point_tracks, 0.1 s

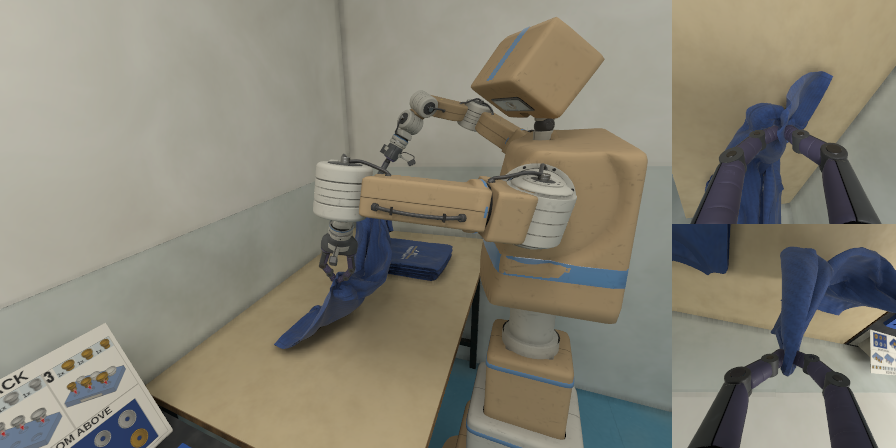R 139 -146 1231, -47 84 27, -16 23 -96, 0, tips 0 -3 147, 0 12 147. L 0 143 932, -7 81 59, -98 -16 9, 0, tips 0 6 147, 0 -11 147. Base. Camera 692, -9 -95 -31
0: (391.5, 151.9, 1.198)
1: (374.2, 181.7, 1.240)
2: (373.9, 182.3, 1.221)
3: (0.000, -0.003, 0.147)
4: (0.000, 0.012, 0.147)
10: (338.5, 241.6, 0.862)
11: (331.2, 275.3, 0.933)
12: (338.6, 276.6, 0.931)
13: (0.000, 0.006, 0.147)
14: (0.000, -0.011, 0.147)
base: (0.000, 0.000, 0.000)

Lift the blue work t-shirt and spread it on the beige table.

0: (389.9, 149.8, 1.198)
1: (372.6, 179.5, 1.242)
2: (372.0, 180.0, 1.223)
3: (0.000, 0.023, 0.130)
4: (0.000, -0.025, 0.125)
10: (328.4, 233.0, 0.835)
11: (321.1, 267.9, 0.907)
12: (328.5, 269.6, 0.905)
13: (0.000, -0.019, 0.131)
14: (0.000, 0.026, 0.125)
